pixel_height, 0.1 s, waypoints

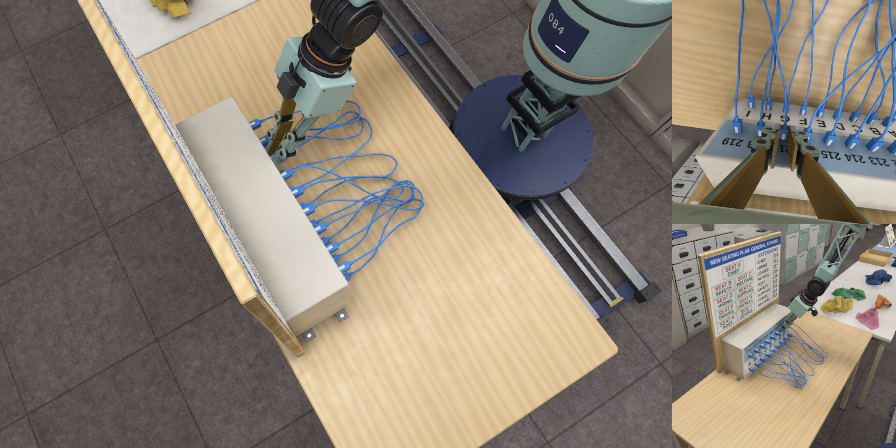R -139 934 493, -42 88 -25, 51 0 -86, 15. Camera 1093, -2 94 33, 100 2 0

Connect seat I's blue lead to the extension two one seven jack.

R278149159499500502511
